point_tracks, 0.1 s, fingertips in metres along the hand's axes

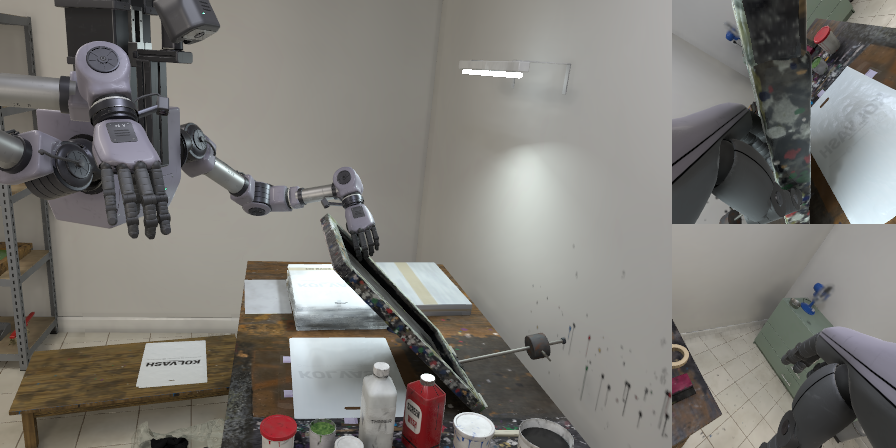R -271 -9 786, -1 96 27, 56 23 -80, 96, tips 15 -12 123, 26 105 124, 5 106 125, -16 106 122, -40 102 103. L 72 85 1615, 22 93 28, -10 -27 96, 27, tips 15 -29 124, 23 -70 125, 5 -70 125, -12 -64 122, -32 -64 110. Base. Camera 1667, 6 -96 -28
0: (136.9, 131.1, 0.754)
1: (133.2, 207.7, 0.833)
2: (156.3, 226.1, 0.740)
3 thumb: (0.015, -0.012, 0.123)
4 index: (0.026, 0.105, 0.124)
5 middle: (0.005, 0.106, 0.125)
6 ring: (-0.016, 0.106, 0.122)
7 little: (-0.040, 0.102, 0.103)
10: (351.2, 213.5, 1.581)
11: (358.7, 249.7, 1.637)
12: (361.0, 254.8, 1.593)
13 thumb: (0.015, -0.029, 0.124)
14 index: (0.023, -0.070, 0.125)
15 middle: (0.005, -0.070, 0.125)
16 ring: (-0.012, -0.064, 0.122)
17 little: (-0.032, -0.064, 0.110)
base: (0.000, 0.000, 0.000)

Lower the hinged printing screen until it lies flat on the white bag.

0: (136.9, 131.2, 0.754)
1: (133.2, 207.8, 0.833)
2: (156.3, 226.1, 0.740)
10: (345.1, 217.6, 1.583)
11: (354.7, 254.0, 1.633)
12: (356.2, 257.5, 1.602)
13 thumb: (0.020, -0.069, 0.103)
14 index: (0.021, -0.042, 0.115)
15 middle: (0.005, -0.054, 0.120)
16 ring: (-0.012, -0.062, 0.122)
17 little: (-0.032, -0.063, 0.110)
